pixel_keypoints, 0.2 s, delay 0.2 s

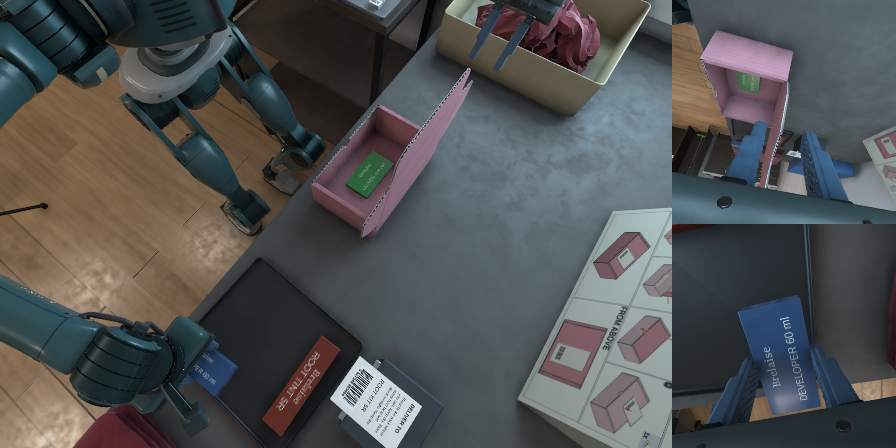R -217 216 543, 2 36 93, -56 78 -29, 49. L 254 -280 577, -38 77 51, 81 54 -21, 34. Base. Camera 652, -3 -36 -93

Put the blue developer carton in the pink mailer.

R320666382374641410350705404 L698136500 B500500500
